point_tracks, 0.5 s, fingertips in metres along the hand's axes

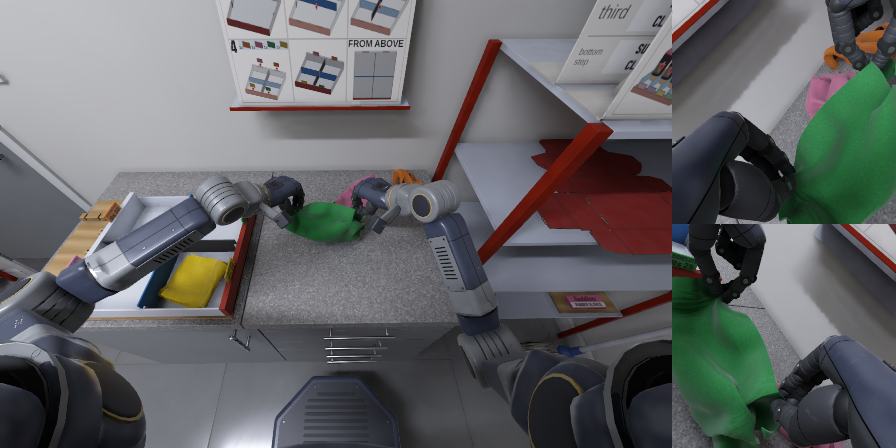R 62 -35 652, -18 42 89, -59 -77 25, 0, tips 16 46 121, 17 57 125, 5 48 122, -10 43 56, -22 41 51. L -105 -41 657, 14 42 90, -49 82 -30, 0, tips 15 -47 121, 18 -58 125, 3 -51 122, -10 -43 56, -22 -42 51. Base. Head 0 52. Camera 634, 0 -61 -79
0: (372.7, 184.4, 0.545)
1: (360.8, 212.7, 0.649)
2: (356.2, 206.9, 0.654)
3 thumb: (0.016, 0.046, 0.121)
4 index: (0.017, 0.057, 0.125)
5 middle: (0.005, 0.048, 0.122)
6 ring: (-0.010, 0.043, 0.056)
7 little: (-0.022, 0.041, 0.051)
10: (280.4, 181.9, 0.549)
11: (293.5, 210.4, 0.654)
12: (297.5, 204.4, 0.660)
13 thumb: (0.015, -0.047, 0.121)
14 index: (0.018, -0.058, 0.125)
15 middle: (0.003, -0.051, 0.122)
16 ring: (-0.010, -0.043, 0.056)
17 little: (-0.022, -0.042, 0.051)
base: (0.000, 0.000, 0.000)
head: (0.000, 0.908)

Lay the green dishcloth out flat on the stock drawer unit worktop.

0: (374.8, 216.8, 0.553)
1: (360.7, 237.6, 0.659)
2: (356.1, 231.7, 0.663)
3 thumb: (0.020, 0.072, 0.106)
4 index: (0.019, 0.038, 0.117)
5 middle: (0.005, 0.038, 0.116)
7 little: (-0.021, 0.041, 0.051)
10: (278.6, 214.9, 0.557)
11: (293.8, 235.5, 0.664)
12: (297.9, 229.3, 0.669)
13 thumb: (0.020, -0.073, 0.105)
14 index: (0.020, -0.038, 0.117)
15 middle: (0.005, -0.041, 0.116)
